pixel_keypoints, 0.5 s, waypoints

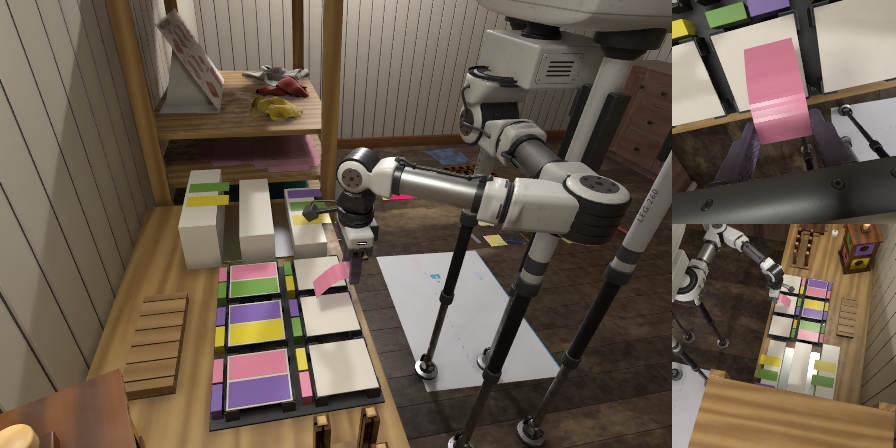R 30 92 819, -4 83 55, -20 -55 81, 50. Base. Camera 659, 4 -83 -55

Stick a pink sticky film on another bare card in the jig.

R538608322536705334526662340 B500500500
